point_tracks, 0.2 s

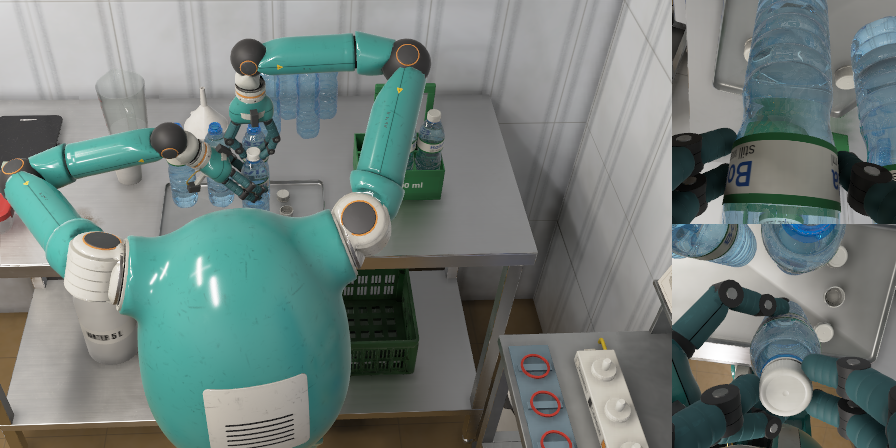R -175 -153 1760, -4 70 72, 97 -14 20, 22, tips 0 -21 145, 12 18 146, -12 19 145. L -179 -92 1822, 65 32 69, -38 -65 66, 52, tips 0 35 145, 12 -35 146, -12 -34 146. Base. Camera 1384, 3 -70 -71
0: (250.2, 104.7, 1.675)
1: (242.1, 151.4, 1.756)
2: (261.9, 148.9, 1.765)
3: (0.000, -0.021, 0.145)
4: (0.012, 0.018, 0.146)
5: (-0.012, 0.019, 0.145)
10: (211.3, 160.7, 1.739)
11: (247.7, 170.9, 1.845)
12: (258.0, 191.4, 1.798)
13: (0.000, 0.035, 0.145)
14: (0.012, -0.035, 0.146)
15: (-0.012, -0.034, 0.146)
base: (0.000, 0.000, 0.000)

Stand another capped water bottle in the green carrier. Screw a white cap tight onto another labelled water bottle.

0: (250.3, 105.3, 1.676)
1: (245.6, 150.1, 1.763)
2: (258.5, 151.7, 1.761)
3: (0.000, -0.008, 0.140)
4: (0.012, 0.008, 0.142)
5: (-0.012, 0.010, 0.142)
10: (211.1, 160.6, 1.738)
11: (248.5, 172.8, 1.840)
12: (256.7, 189.1, 1.802)
13: (0.000, 0.021, 0.142)
14: (0.012, -0.023, 0.144)
15: (-0.012, -0.023, 0.145)
